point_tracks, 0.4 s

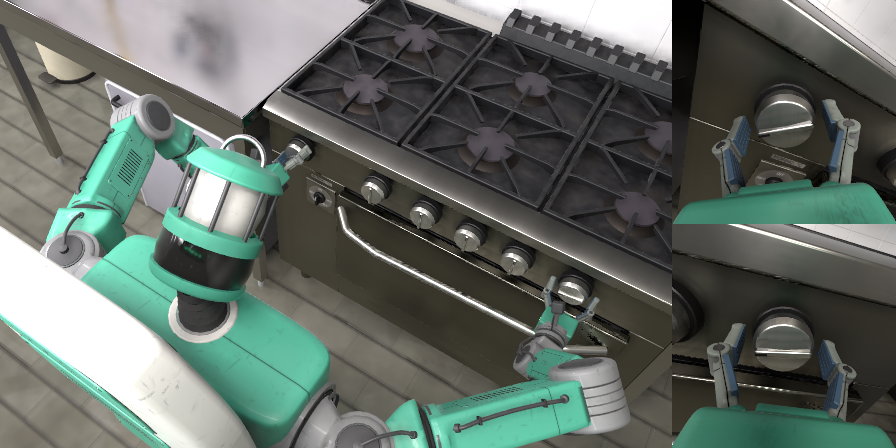R 540 154 1367, 55 -65 52, 83 45 -33, 85. L -107 -192 1616, 55 -65 53, 66 -5 -75, 85. Base. Camera 1933, 3 -62 -79
0: (553.0, 329.8, 1.304)
1: (550.1, 279.6, 1.384)
2: (594.7, 301.9, 1.350)
10: (268.1, 179.1, 1.553)
11: (307.2, 148.9, 1.577)
12: (283.6, 154.5, 1.656)
base: (0.000, 0.000, 0.000)

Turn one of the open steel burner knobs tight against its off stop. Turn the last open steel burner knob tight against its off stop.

0: (553.5, 328.7, 1.306)
1: (555.6, 281.1, 1.382)
2: (589.9, 298.3, 1.355)
10: (268.8, 178.4, 1.554)
11: (305.0, 148.9, 1.587)
12: (286.8, 153.2, 1.648)
